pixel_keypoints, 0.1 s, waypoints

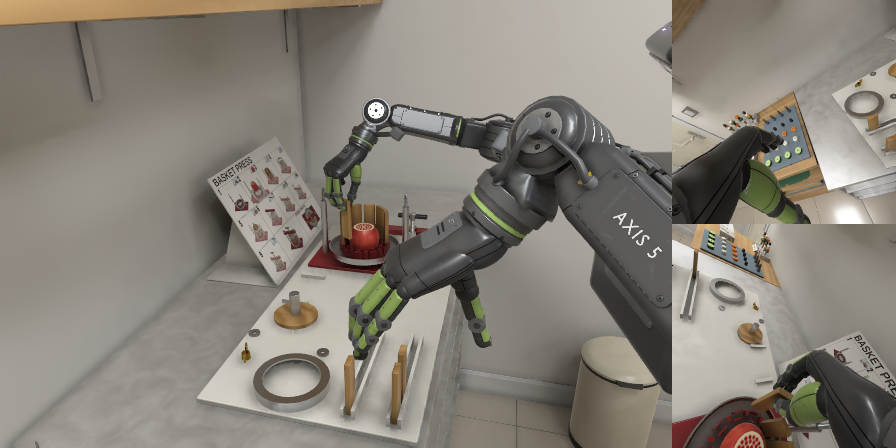R 23 -49 1250, 4 92 39, -84 24 -49, 5, tips 14 37 124, 24 57 126, 6 58 125, -10 43 56, -22 42 51. L 86 111 526, 4 92 39, 100 0 -10, 96, tips 15 12 123, 21 -106 124, 4 -106 125, -13 -107 122, -28 -104 102. Base. Camera 626, -4 -92 -39

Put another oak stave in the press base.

R507402516512472514505475517t502517494i498491497m499493496r500500500l500500500 L589499500645667497527663499 B500500500
